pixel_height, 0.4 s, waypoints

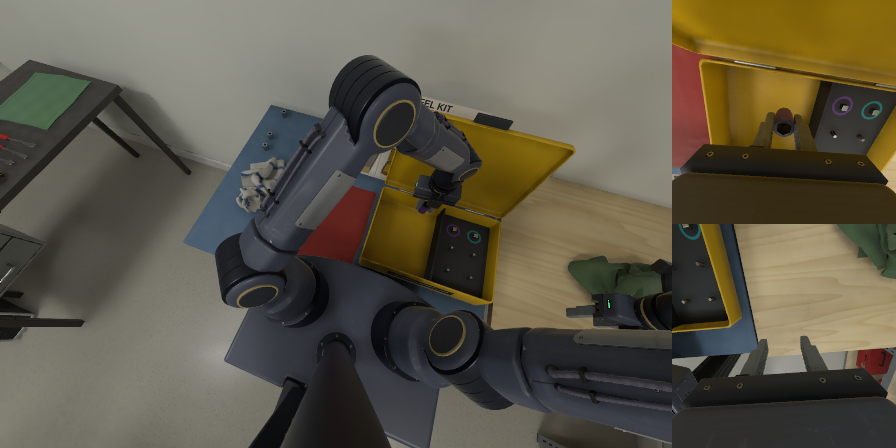R 558 573 17, 0 100 0, 94 0 -34, 46. L 269 651 334, 0 100 0, 96 0 -28, 27. Base. Head 21 67. Camera 785, 0 92 39, 100 0 0

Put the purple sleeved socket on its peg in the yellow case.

R586317212 L467217130500500499474 B500500500
